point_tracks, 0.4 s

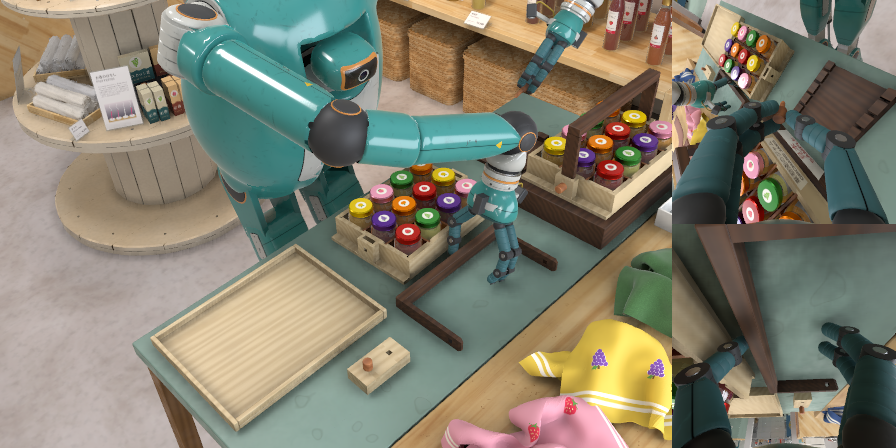R 239 63 1267, -18 87 45, 66 44 -60, 79, tips 0 -48 146, 12 49 147, -12 47 146. L 370 -271 1418, -53 83 18, 17 -10 98, 5, tips 0 10 146, 12 -14 146, -12 -11 147. Base. Camera 1711, -8 -76 -65
0: (493.2, 197.3, 1.213)
1: (452.2, 246.1, 1.297)
2: (496.9, 273.4, 1.237)
3: (0.000, -0.048, 0.146)
4: (0.012, 0.049, 0.147)
5: (-0.012, 0.047, 0.146)
10: (563.5, 27.5, 1.396)
11: (526.7, 82.9, 1.430)
12: (527.8, 81.8, 1.405)
13: (0.000, 0.010, 0.146)
14: (0.012, -0.014, 0.146)
15: (-0.012, -0.011, 0.147)
base: (0.000, 0.000, 0.000)

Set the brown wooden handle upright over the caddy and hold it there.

0: (493.0, 197.6, 1.214)
1: (454.2, 248.0, 1.295)
2: (494.6, 272.4, 1.241)
3: (0.000, -0.045, 0.145)
4: (0.012, 0.043, 0.147)
5: (-0.012, 0.040, 0.146)
10: (563.5, 27.4, 1.396)
11: (526.8, 82.7, 1.427)
12: (527.6, 81.8, 1.408)
13: (0.000, 0.006, 0.144)
14: (0.012, -0.009, 0.145)
15: (-0.012, -0.009, 0.146)
